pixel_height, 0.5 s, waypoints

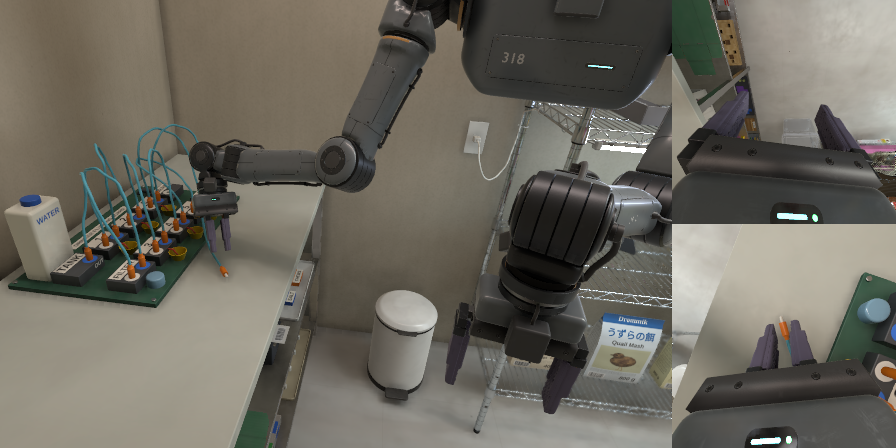R -237 520 815, 20 83 -52, -91 -4 -41, 21. L 206 364 320, 0 100 0, 95 0 -32, 94. Base. Camera 590, 3 48 88, 100 -6 0

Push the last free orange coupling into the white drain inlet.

R220253054491504491500 L499380226500500500500 B500500500
